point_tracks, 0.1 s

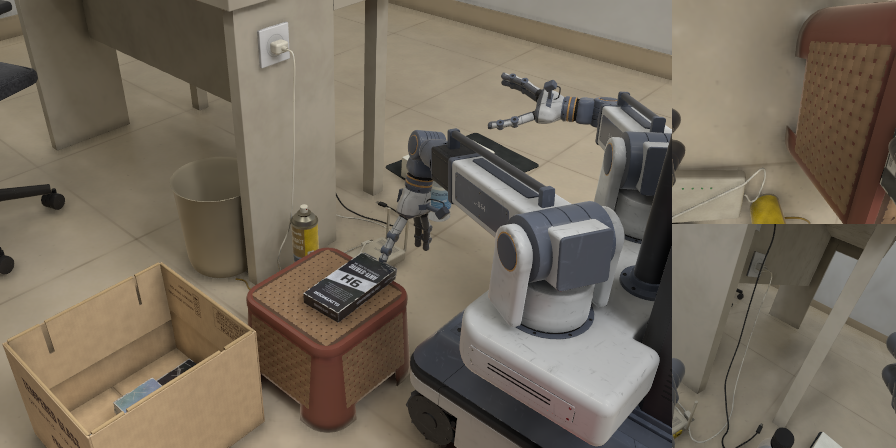R 404 -299 1766, -92 -17 35, 32 -83 45, 126, tips 0 -75 146, 12 74 147, -12 74 147. L 153 58 1615, -16 91 37, -64 19 -74, 126, tips 0 78 144, 12 -74 147, -12 -74 147. Camera 1172, -1 -83 -56
0: (550.2, 106.3, 1.724)
1: (493.3, 123.9, 1.733)
2: (506.4, 78.9, 1.799)
3: (0.000, -0.075, 0.146)
4: (0.012, 0.074, 0.147)
5: (-0.012, 0.074, 0.147)
10: (414.2, 199.2, 1.570)
11: (384.0, 256.1, 1.561)
12: (421.3, 242.0, 1.670)
13: (0.000, 0.078, 0.144)
14: (0.012, -0.074, 0.147)
15: (-0.012, -0.074, 0.147)

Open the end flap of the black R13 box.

0: (550.3, 106.3, 1.723)
1: (493.3, 123.9, 1.733)
2: (506.4, 78.9, 1.799)
10: (415.0, 199.2, 1.572)
11: (385.6, 255.6, 1.567)
12: (421.4, 241.8, 1.669)
13: (0.000, 0.071, 0.147)
